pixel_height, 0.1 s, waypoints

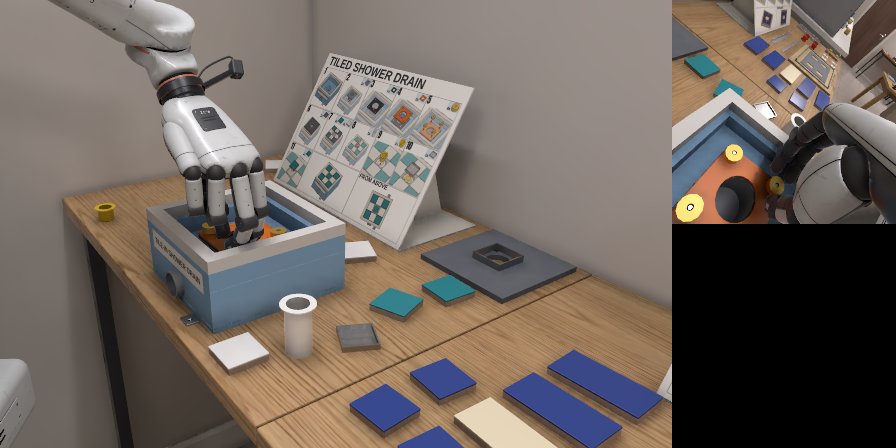R -146 386 829, -1 100 0, 64 1 -77, 24, tips 21 43 176, 34 90 178, 8 87 177, -14 57 93, -30 55 84. Base. Camera 492, 0 41 91, 100 -1 0

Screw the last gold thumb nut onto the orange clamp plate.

R231231106501447499502t500501500i500499500m501504501l501500499 B500500500
